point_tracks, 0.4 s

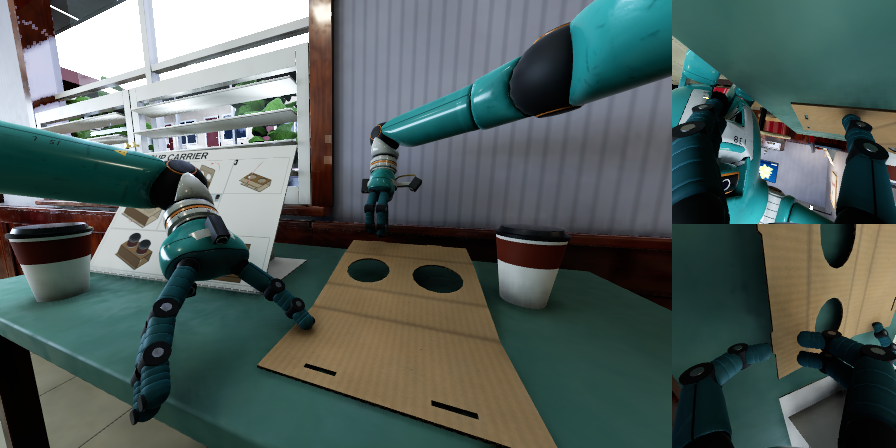R 92 28 481, -11 97 -20, -34 -22 -91, 25, tips 0 -21 129, 12 21 130, -12 21 130. L -84 113 212, 58 70 -42, 58 1 81, 126, tips 0 75 145, 12 -74 147, -12 -74 147. Base. Camera 167, 0 -99 -14
0: (381.3, 183.3, 0.504)
1: (379.3, 237.5, 0.501)
2: (375.9, 234.0, 0.460)
3: (0.000, -0.021, 0.129)
4: (0.012, 0.021, 0.130)
5: (-0.012, 0.021, 0.130)
10: (204.6, 247.4, 0.263)
11: (301.0, 316.7, 0.271)
12: (149.6, 387.1, 0.153)
13: (0.000, 0.075, 0.145)
14: (0.012, -0.074, 0.147)
15: (-0.012, -0.074, 0.147)
base: (0.000, 0.000, 0.000)

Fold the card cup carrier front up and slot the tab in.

0: (379.7, 199.9, 0.504)
1: (377.2, 254.4, 0.497)
2: (373.8, 251.6, 0.457)
3: (0.000, -0.019, 0.129)
4: (0.012, 0.019, 0.130)
5: (-0.012, 0.019, 0.130)
10: (207.2, 253.9, 0.265)
11: (299.7, 327.0, 0.271)
12: (147.6, 394.4, 0.152)
13: (0.000, 0.072, 0.147)
